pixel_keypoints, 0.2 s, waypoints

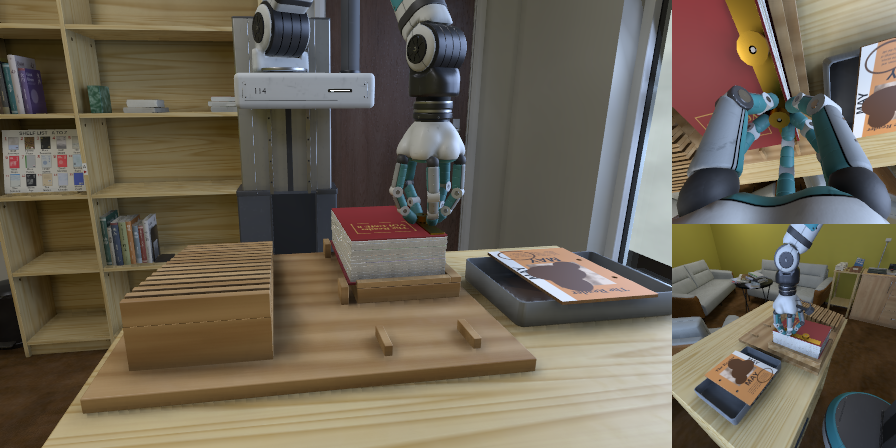R 151 -17 717, 1 96 27, 48 23 -84, 24, tips 0 -25 147, 16 -5 147, 9 11 147, -7 19 147, -25 -7 148. Base. Camera 303, -1 -96 -26

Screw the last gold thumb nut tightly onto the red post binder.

R591374502585480502591488502t500500500i495502500m499500500r496496500l502500499 B500500500
